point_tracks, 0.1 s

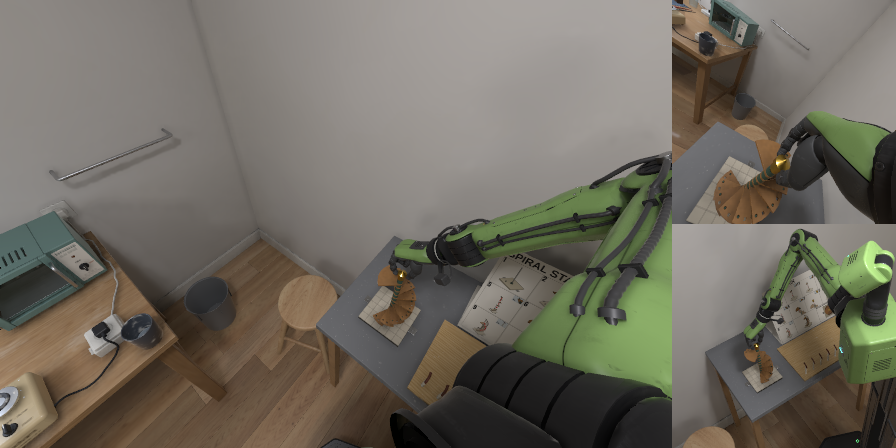R 180 133 730, -1 69 73, -73 -50 47, 8, tips 9 31 125, 21 63 125, 7 45 69, -11 42 61. Base. Head -29 46. Camera 859, 0 -70 -72
0: (410.8, 244.4, 0.643)
1: (406.0, 275.6, 0.724)
2: (397.1, 269.4, 0.737)
3: (0.009, 0.031, 0.125)
4: (0.021, 0.063, 0.125)
5: (0.007, 0.045, 0.069)
6: (-0.011, 0.042, 0.061)
base: (0.000, 0.000, 0.000)
head: (-0.499, 0.801)

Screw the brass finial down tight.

0: (411.0, 244.4, 0.643)
1: (404.9, 274.7, 0.725)
2: (398.6, 270.3, 0.734)
3: (0.018, 0.040, 0.122)
4: (0.017, 0.054, 0.122)
6: (-0.011, 0.042, 0.062)
